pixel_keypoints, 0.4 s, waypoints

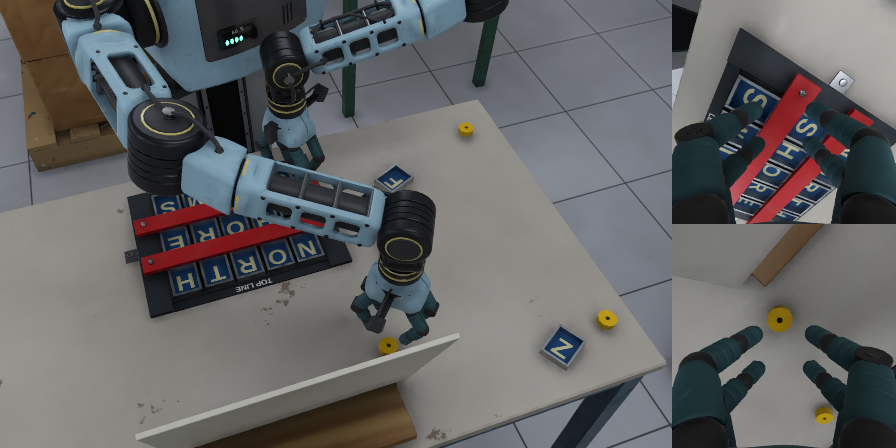R 83 140 968, -1 62 78, -91 -33 25, 36, tips 19 -26 131, 19 26 131, -19 26 131, -19 -26 131. L -77 -99 1144, 0 63 78, 76 50 -40, 37, tips 19 27 132, 19 -26 131, -19 -26 131, -19 26 131. Base. Camera 900, 0 -63 -78

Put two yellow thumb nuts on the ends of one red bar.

R566575503578653502542635502t500500500i500500500m500501500r500500500 L531300531544379539515377520t500500500i500500500m500500500r500500500 B500500500
